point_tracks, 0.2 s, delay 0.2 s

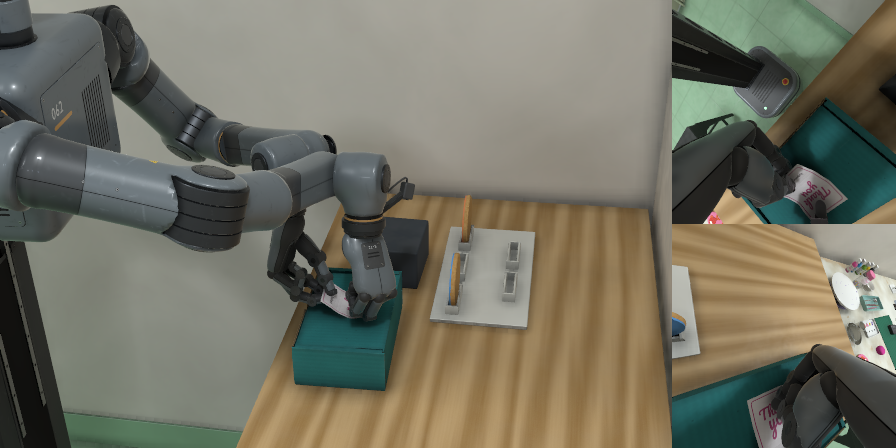R 43 129 1606, -26 62 74, 36 77 -52, 0, tips 23 42 81, 23 41 121, 6 44 75, -13 40 67. L -18 106 1620, 69 72 -4, 65 -64 -42, 0, tips 16 -39 123, 24 -50 125, 6 -53 124, -14 -43 56. Base. Camera 1781, -4 -87 -50
0: (384.9, 259.8, 1.517)
1: (359.9, 300.0, 1.611)
2: (364.6, 310.4, 1.601)
3: (0.023, 0.042, 0.081)
4: (0.023, 0.041, 0.121)
5: (0.006, 0.044, 0.075)
6: (-0.013, 0.040, 0.067)
10: (272.0, 235.2, 1.625)
11: (327.9, 286.2, 1.616)
12: (319.8, 293.9, 1.624)
13: (0.016, -0.039, 0.123)
14: (0.024, -0.050, 0.125)
15: (0.006, -0.053, 0.124)
16: (-0.014, -0.043, 0.056)
base: (0.000, 0.000, 0.000)

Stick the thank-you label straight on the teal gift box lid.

0: (384.3, 262.7, 1.522)
1: (358.8, 302.6, 1.616)
2: (363.5, 313.0, 1.605)
3: (0.023, 0.044, 0.081)
4: (0.024, 0.050, 0.124)
10: (272.8, 234.9, 1.626)
11: (328.7, 285.9, 1.617)
12: (320.5, 293.6, 1.625)
13: (0.018, -0.046, 0.121)
14: (0.024, -0.047, 0.124)
15: (0.006, -0.052, 0.124)
16: (-0.013, -0.043, 0.056)
base: (0.000, 0.000, 0.001)
